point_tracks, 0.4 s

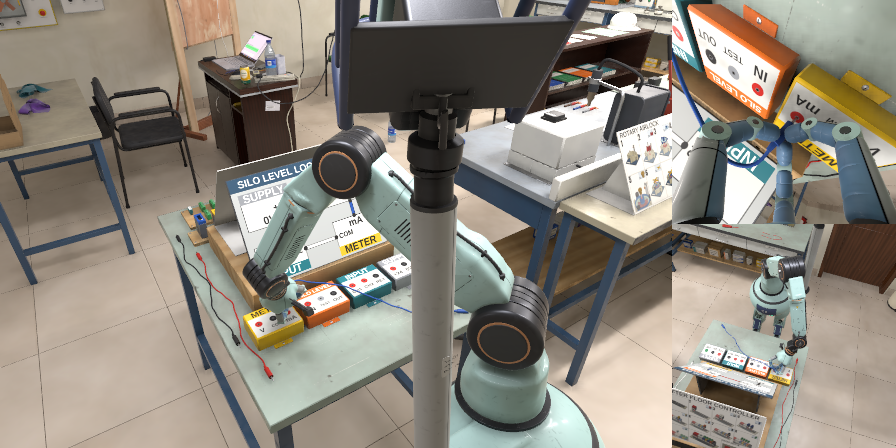R -130 208 1229, 8 39 92, -88 46 -12, 9, tips 0 -14 132, 9 5 132, -12 7 132. Base. Camera 907, -2 -84 -54
0: (276.2, 290.7, 1.119)
1: (290.0, 300.0, 1.230)
2: (280.1, 305.3, 1.227)
3: (0.000, -0.014, 0.132)
4: (0.009, 0.005, 0.132)
5: (-0.012, 0.007, 0.132)
base: (0.000, 0.000, 0.000)

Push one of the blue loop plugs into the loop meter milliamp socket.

0: (276.7, 290.9, 1.120)
1: (288.6, 304.3, 1.228)
2: (281.7, 307.9, 1.225)
3: (0.000, -0.009, 0.128)
4: (0.006, 0.003, 0.130)
5: (-0.006, 0.001, 0.127)
